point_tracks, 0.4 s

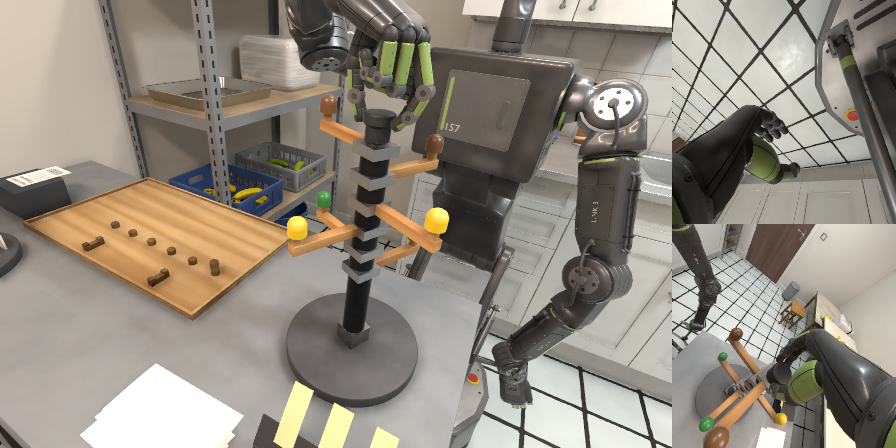R 53 -124 386, -5 86 50, 85 30 -44, 33, tips 15 20 124, 24 67 126, 6 69 125, -10 40 66, -21 39 59. L 512 457 996, 54 12 84, 4 -99 12, 50, tips 15 -14 125, 21 -79 126, 4 -80 125, -12 -80 122, -28 -82 109. Base. Camera 1327, 7 -86 -51
0: (396.6, -16.4, 0.326)
1: (361.0, 109.1, 0.398)
2: (403.6, 116.7, 0.375)
3: (0.015, 0.020, 0.124)
4: (0.024, 0.067, 0.126)
5: (0.006, 0.069, 0.125)
6: (-0.010, 0.040, 0.066)
7: (-0.021, 0.039, 0.059)
10: (505.8, 392.0, 0.896)
11: (510.4, 367.5, 1.000)
12: (511.0, 392.6, 0.992)
13: (0.015, -0.014, 0.125)
14: (0.021, -0.079, 0.126)
15: (0.004, -0.080, 0.125)
16: (-0.012, -0.080, 0.122)
17: (-0.028, -0.082, 0.109)
base: (0.000, 0.000, 0.000)

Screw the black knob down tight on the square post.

0: (397.4, -15.7, 0.326)
1: (369.5, 110.5, 0.396)
2: (393.7, 116.9, 0.374)
3: (0.016, 0.036, 0.121)
4: (0.023, 0.061, 0.124)
5: (0.006, 0.062, 0.122)
6: (-0.010, 0.040, 0.061)
7: (-0.020, 0.040, 0.056)
10: (505.7, 392.0, 0.896)
11: (510.4, 367.6, 1.000)
12: (511.0, 392.7, 0.992)
13: (0.015, -0.014, 0.124)
15: (0.004, -0.079, 0.125)
16: (-0.012, -0.079, 0.122)
